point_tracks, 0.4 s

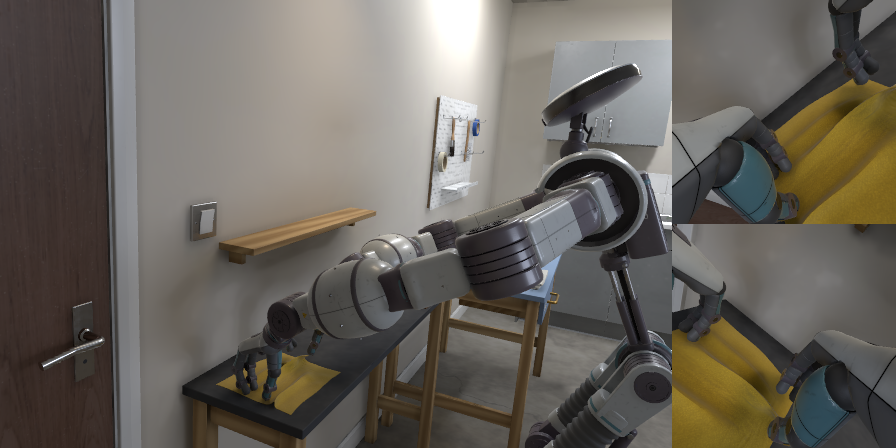R -92 323 1357, -12 97 21, -95 -18 27, 35, tips 21 30 154, 31 86 156, 6 85 155. L -181 384 1194, -6 98 20, 79 17 -59, 29, tips 21 -33 153, 30 -82 155, 6 -83 155. Base. Camera 1437, 6 -98 -19
0: (305.4, 302.2, 1.332)
1: (310.0, 347.0, 1.350)
2: (290.8, 342.0, 1.365)
3: (0.021, 0.030, 0.154)
4: (0.031, 0.086, 0.156)
5: (0.006, 0.085, 0.155)
10: (259.2, 339.3, 1.170)
11: (265.1, 390.9, 1.179)
12: (250.3, 383.4, 1.208)
13: (0.021, -0.033, 0.153)
14: (0.030, -0.082, 0.155)
15: (0.006, -0.083, 0.155)
base: (0.000, 0.000, 0.000)

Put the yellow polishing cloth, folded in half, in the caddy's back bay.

0: (306.2, 300.3, 1.329)
1: (313.6, 346.0, 1.345)
2: (288.8, 339.4, 1.364)
3: (0.021, 0.022, 0.153)
4: (0.029, 0.094, 0.155)
5: (0.006, 0.094, 0.154)
10: (259.2, 341.6, 1.169)
11: (265.4, 393.4, 1.178)
12: (250.0, 385.4, 1.208)
13: (0.020, -0.031, 0.153)
14: (0.030, -0.083, 0.155)
